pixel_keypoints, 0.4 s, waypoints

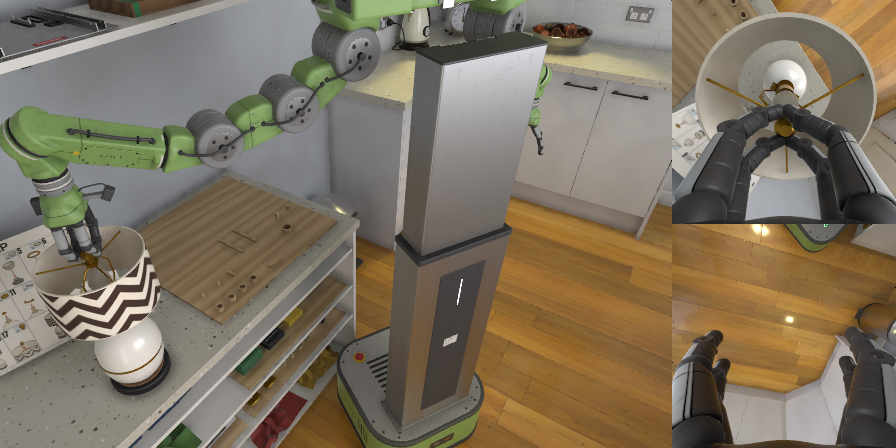R 640 -273 1623, 2 79 61, -94 -19 28, 126, tips 18 -74 147, 18 74 147, -18 74 147, -18 -74 147. L -492 54 912, 2 79 61, 26 59 -77, 0, tips 19 4 146, 18 -6 147, -18 -4 145, -18 6 147. Base. Camera 1734, -3 -79 -61

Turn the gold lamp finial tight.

R688335500i500500500m500500500r500500500 L228465499247544501256536497t499487493i500521489m500518491r500479489 B500500500
